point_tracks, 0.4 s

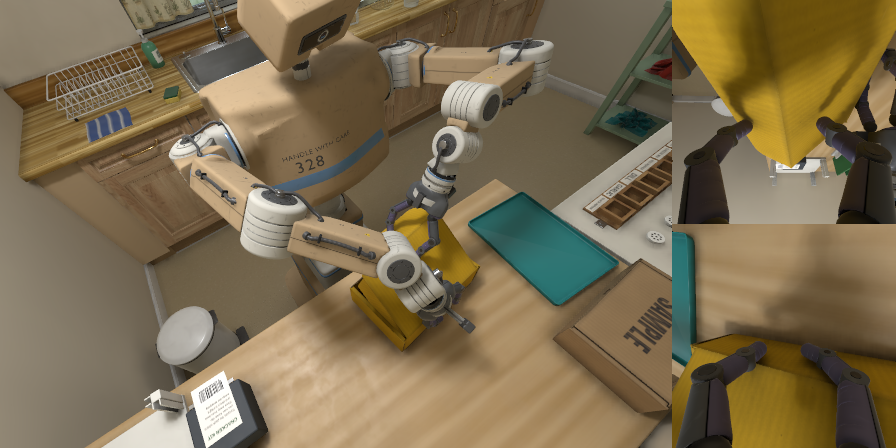R 254 195 686, 50 38 78, -65 76 4, 37, tips 0 -27 146, 0 26 146. L 156 37 681, -28 77 58, 60 61 -52, 70, tips 0 44 146, 0 -43 147. Base. Camera 1609, -12 -59 -80
0: (433.4, 298.3, 0.593)
1: (454.1, 298.9, 0.685)
2: (437.8, 317.5, 0.687)
3: (0.000, -0.027, 0.146)
4: (0.000, 0.026, 0.146)
10: (427.5, 196.1, 0.612)
11: (418.2, 252.2, 0.658)
12: (389.9, 227.1, 0.705)
13: (0.000, 0.044, 0.146)
14: (0.000, -0.043, 0.147)
base: (0.000, 0.000, 0.000)

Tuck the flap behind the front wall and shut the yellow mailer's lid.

0: (433.2, 298.1, 0.593)
1: (453.9, 298.8, 0.685)
2: (437.6, 317.3, 0.687)
10: (423.5, 194.1, 0.623)
11: (418.6, 250.8, 0.662)
12: (389.0, 228.6, 0.711)
13: (0.000, 0.045, 0.146)
14: (0.000, -0.042, 0.147)
